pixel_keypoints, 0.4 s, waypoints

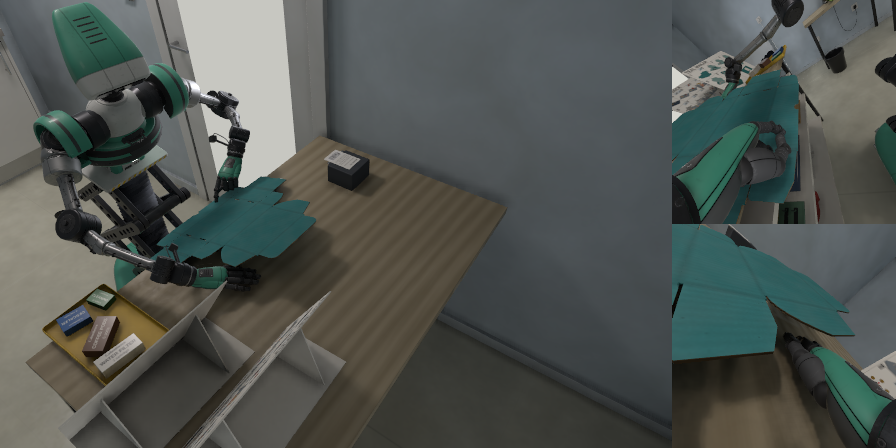R -329 203 1456, 28 65 71, 93 -38 -2, 30, tips 56 104 74, 27 144 97, 4 153 102, -18 145 98, -39 120 89. L -407 -117 1789, -4 83 56, 26 -53 81, 0, tips 33 -78 94, 29 -109 122, 5 -40 64, -10 -38 59, -22 -37 55. Base. Camera 1931, -1 -73 -69

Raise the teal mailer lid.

R374563500384603500400592500i500500500m500500500r500500500l500502497 L388402487391444487389448487t500499500i500501501m500500500r500500500l500500500 B500500500
